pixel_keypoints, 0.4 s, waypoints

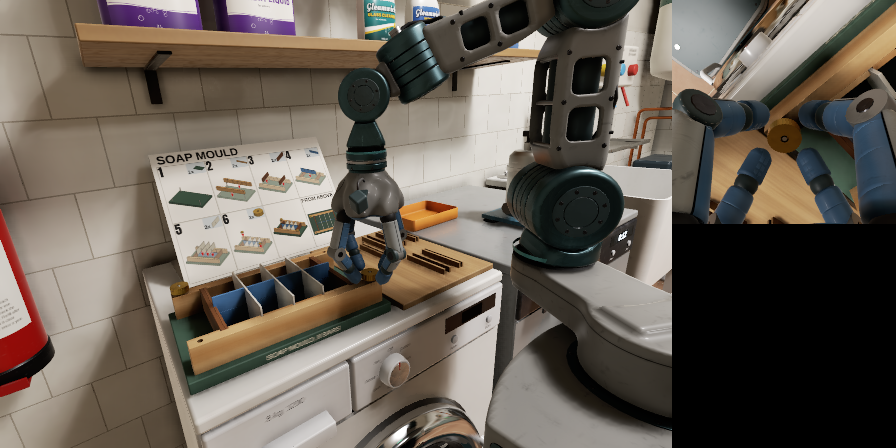R 55 71 569, 6 95 30, -55 -22 80, 39, tips 0 -29 157, 29 0 157, 0 29 157, -29 0 157. Base. Camera 327, -7 -95 -30

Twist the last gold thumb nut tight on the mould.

R530456501550562541516564463t500501500i500500500m500499500r500500500 B500500500
